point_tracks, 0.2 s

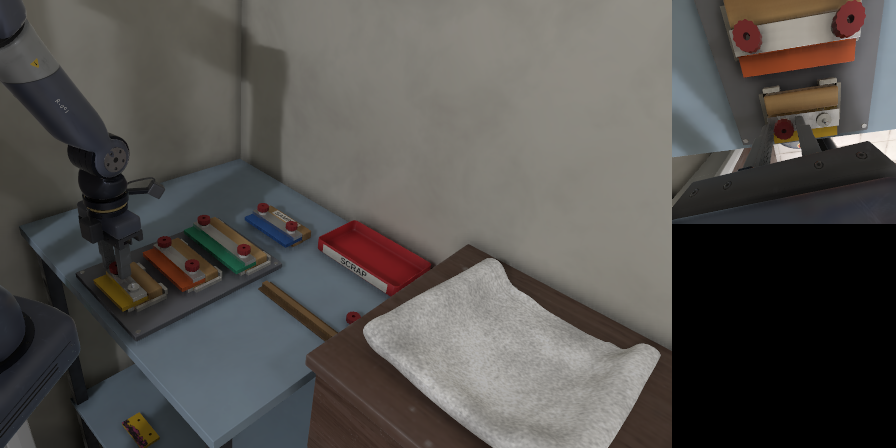R -394 76 926, -10 84 53, 81 38 -44, 34. Camera 652, 10 -84 -53
0: (106.8, 208.0, 0.862)
1: (106.4, 259.0, 0.938)
2: (125.2, 271.5, 0.914)

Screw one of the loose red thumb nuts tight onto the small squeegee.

0: (106.8, 208.1, 0.862)
1: (101.3, 262.6, 0.928)
2: (129.9, 267.7, 0.924)
